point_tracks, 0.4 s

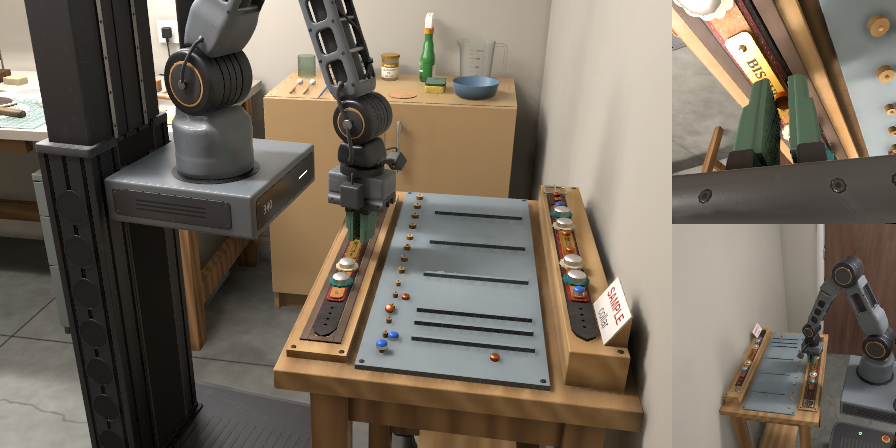R 41 12 1153, 0 92 40, 89 18 -41, 10. Base. Camera 528, -1 -91 -41
0: (361.4, 159.8, 1.105)
1: (352.0, 228.5, 1.160)
2: (369.1, 231.9, 1.147)
base: (0.000, 0.000, 0.000)

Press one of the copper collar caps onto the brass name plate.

0: (357.1, 158.3, 1.142)
1: (350.9, 225.3, 1.195)
2: (361.7, 227.5, 1.187)
